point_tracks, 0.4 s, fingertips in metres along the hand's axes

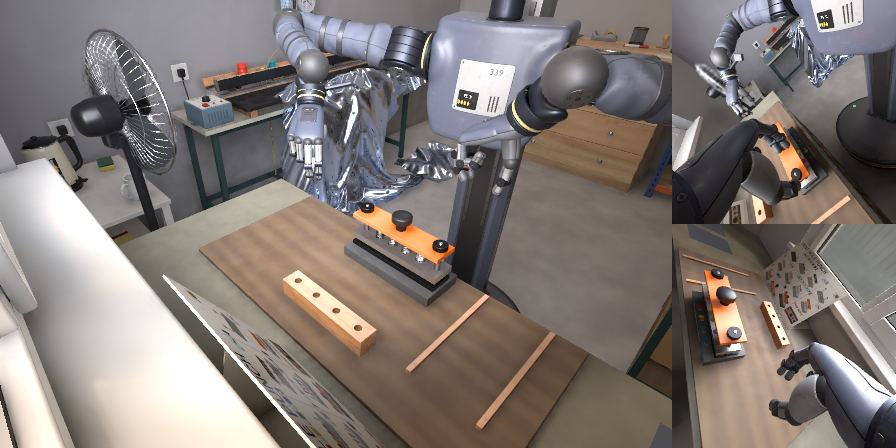R -44 -124 912, 1 83 56, -10 56 -82, 36, tips 15 21 125, 24 72 125, 6 72 125, -10 40 66, -22 40 59. L 249 -74 694, 1 82 57, 58 46 -67, 47, tips 16 -16 124, 24 -77 125, 6 -78 125, -10 -41 66, -21 -39 59. Base. Camera 596, -1 -82 -57
0: (313.1, 115.6, 0.845)
1: (317.2, 162.2, 0.935)
2: (313.8, 173.4, 0.890)
3 thumb: (0.015, 0.021, 0.125)
4 index: (0.024, 0.072, 0.125)
5 middle: (0.006, 0.072, 0.125)
6 ring: (-0.010, 0.040, 0.066)
7 little: (-0.022, 0.040, 0.059)
10: (496.3, 110.6, 0.625)
11: (497.6, 187.3, 0.671)
12: (465.4, 172.0, 0.716)
13 thumb: (0.016, -0.016, 0.124)
14 index: (0.024, -0.077, 0.125)
15 middle: (0.006, -0.078, 0.125)
16 ring: (-0.010, -0.041, 0.066)
17 little: (-0.021, -0.039, 0.059)
base: (0.000, 0.000, 0.000)

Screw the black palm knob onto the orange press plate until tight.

done
